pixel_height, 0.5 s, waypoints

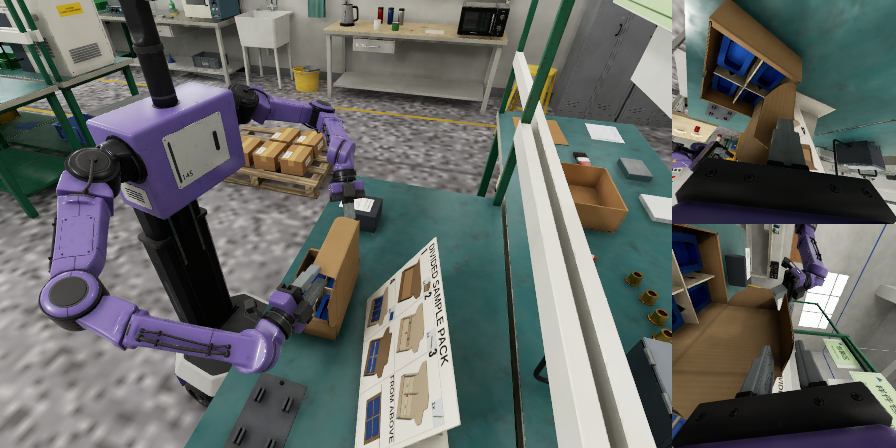R -47 599 542, 53 -8 84, -30 -95 11, 32. L 40 636 773, 13 77 -62, 98 0 20, 0. Base. Camera 820, 0 63 77, 100 0 0

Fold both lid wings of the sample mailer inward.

R309299237443464464499 L349225185499496499500 B500500500
